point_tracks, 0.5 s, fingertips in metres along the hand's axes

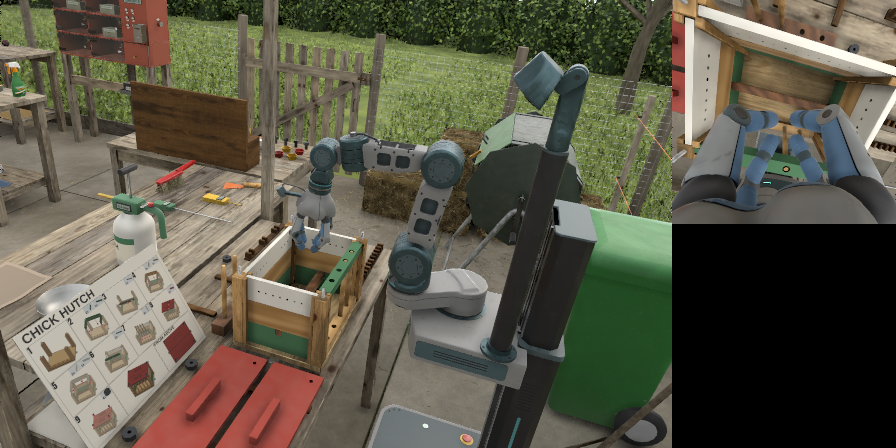R -74 51 1380, -19 87 46, 75 -18 64, 29, tips 0 -24 157, 24 0 158, 0 24 158, -24 0 158. Base. Camera 950, 8 -89 -45
0: (315.5, 202.8, 1.325)
1: (300.9, 243.3, 1.365)
2: (314.9, 239.7, 1.396)
3 thumb: (0.000, -0.024, 0.157)
4 index: (0.024, 0.000, 0.158)
5 middle: (0.000, 0.024, 0.158)
6 ring: (-0.024, 0.000, 0.158)
base: (0.000, 0.000, 0.000)

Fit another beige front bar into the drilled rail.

0: (264.9, 196.6, 1.327)
1: (251.1, 237.1, 1.366)
2: (266.1, 233.8, 1.397)
5 middle: (0.000, 0.025, 0.158)
6 ring: (-0.025, 0.000, 0.157)
